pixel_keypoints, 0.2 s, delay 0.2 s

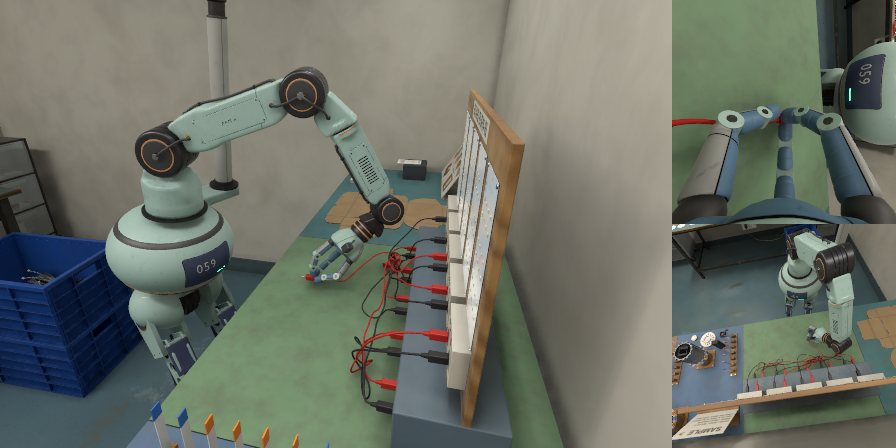R -52 132 991, -73 68 6, -57 -65 51, 7, tips 0 -14 146, 5 3 143, -12 9 147. Base. Camera 556, -1 -92 -40

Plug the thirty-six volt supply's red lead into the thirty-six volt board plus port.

R510526501482581487477574482t500504498i499500500m506494497 B500500500
